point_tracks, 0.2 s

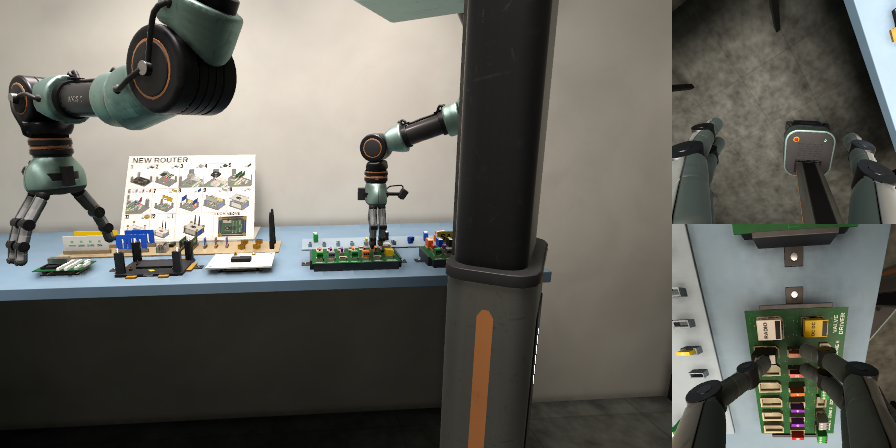R 102 35 1090, 0 97 24, 7 24 -97, 30, tips 0 -23 144, 12 25 147, -12 25 146. L -456 34 700, 1 98 21, 49 -19 85, 126, tips 0 75 145, 12 -74 147, -12 -74 147. Base. Camera 334, -1 -98 -21
0: (374.7, 191.4, 1.061)
1: (372.1, 233.8, 1.114)
2: (375.2, 239.0, 1.065)
3: (0.000, -0.023, 0.144)
4: (0.012, 0.025, 0.147)
5: (-0.012, 0.025, 0.146)
10: (54.6, 172.0, 0.674)
11: (107.0, 233.7, 0.762)
12: (16.4, 254.1, 0.637)
13: (0.000, 0.075, 0.145)
14: (0.012, -0.074, 0.147)
15: (-0.012, -0.074, 0.147)
base: (0.000, 0.000, 0.000)

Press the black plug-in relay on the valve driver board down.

0: (376.2, 197.9, 1.067)
1: (373.8, 240.0, 1.120)
2: (377.3, 245.5, 1.067)
3: (0.000, -0.027, 0.145)
4: (0.012, 0.024, 0.147)
5: (-0.012, 0.024, 0.146)
10: (54.7, 172.0, 0.675)
11: (107.0, 233.8, 0.763)
12: (16.6, 254.0, 0.638)
